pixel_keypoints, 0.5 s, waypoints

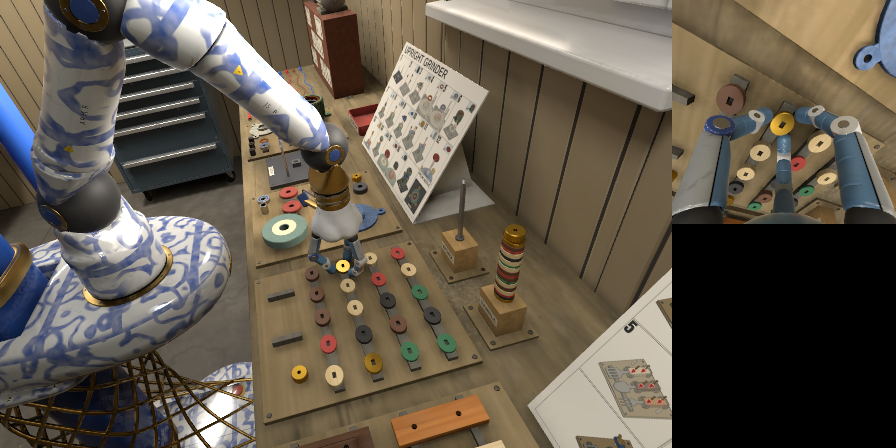R 15 77 755, 13 78 62, 97 -23 9, 30, tips 0 -23 147, 20 11 147, -20 12 147. Base. Camera 532, -14 -78 -61

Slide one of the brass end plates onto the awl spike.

R498476488499554490514547488t500508497i490494496m511494496 B500500500
